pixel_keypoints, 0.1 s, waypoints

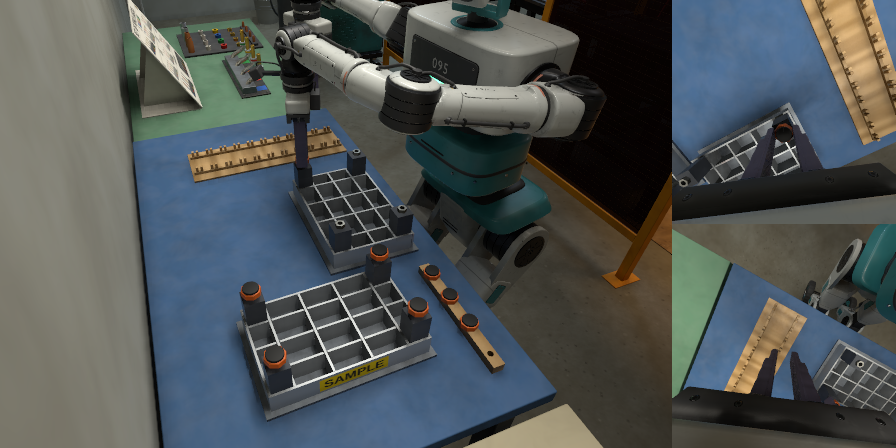R -68 -354 1185, 0 77 64, 65 48 -58, 24. L -77 -154 1064, 1 77 64, -2 -64 77, 32. Base. Camera 687, 0 -76 -64

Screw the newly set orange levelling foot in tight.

R471220500467288500478296500 L463328503466390507465412497 B500500500
